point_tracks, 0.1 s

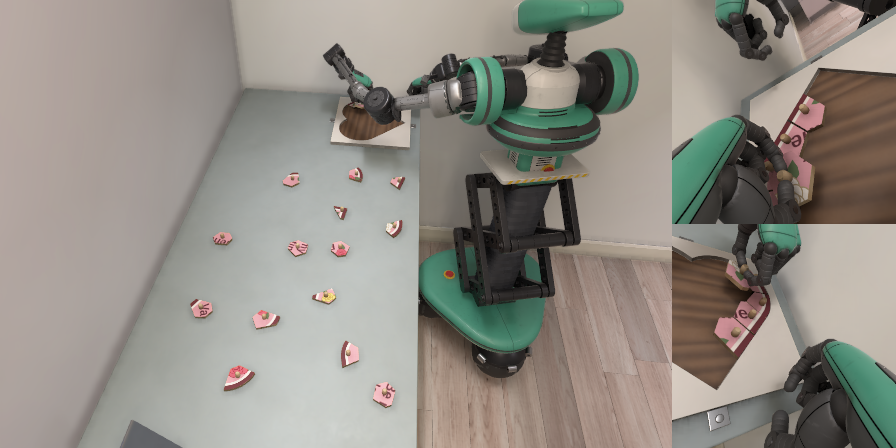R 306 -445 1950, -2 71 70, -64 -55 54, 10, tips 17 29 106, 18 65 108, 7 43 74, -10 40 66, -22 39 59. L 98 -464 1999, 0 71 70, -99 8 -9, 1, tips 18 -34 106, 19 -57 108, 7 -44 66, -10 -41 59, -22 -41 53. Base. Camera 1942, 0 -71 -70
0: (421.2, 74.4, 1.866)
1: (419.9, 105.5, 1.942)
2: (414.0, 102.1, 1.958)
3: (0.017, 0.029, 0.106)
4: (0.018, 0.065, 0.108)
5: (0.007, 0.043, 0.074)
6: (-0.010, 0.040, 0.066)
7: (-0.022, 0.039, 0.059)
10: (361.9, 73.2, 1.915)
11: (357.9, 102.1, 1.999)
12: (363.4, 101.7, 2.000)
13: (0.018, -0.034, 0.106)
14: (0.019, -0.057, 0.108)
15: (0.007, -0.044, 0.066)
16: (-0.010, -0.041, 0.059)
17: (-0.022, -0.041, 0.053)
base: (0.000, 0.000, 0.000)

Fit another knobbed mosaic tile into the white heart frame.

0: (420.8, 74.7, 1.865)
1: (419.6, 105.7, 1.941)
2: (413.7, 102.3, 1.957)
5: (0.007, 0.044, 0.073)
6: (-0.010, 0.041, 0.065)
7: (-0.022, 0.040, 0.059)
10: (361.4, 73.5, 1.914)
11: (357.7, 102.3, 1.998)
12: (362.8, 102.0, 1.999)
13: (0.018, -0.037, 0.104)
14: (0.019, -0.054, 0.107)
15: (0.007, -0.045, 0.067)
16: (-0.010, -0.042, 0.059)
17: (-0.021, -0.040, 0.054)
base: (0.002, -0.001, -0.012)
